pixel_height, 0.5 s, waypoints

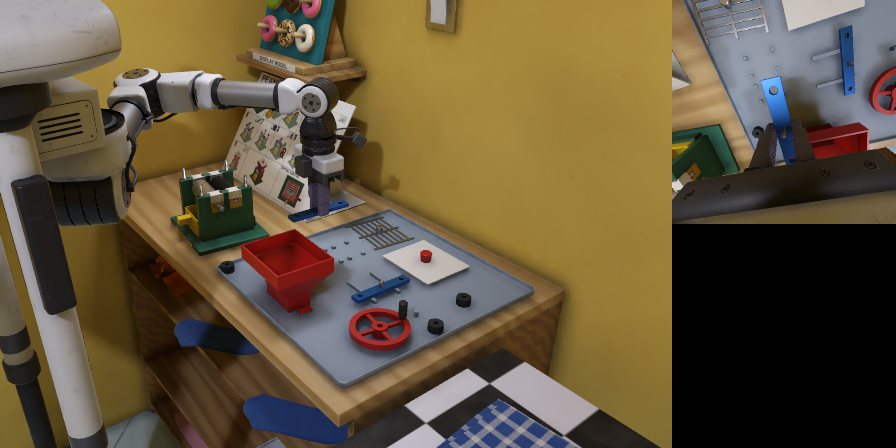R -31 546 1141, 0 100 0, 56 0 -83, 21. Base. Camera 693, 0 46 89, 100 -1 0

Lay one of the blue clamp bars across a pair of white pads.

R241169184500504501479 B500500500
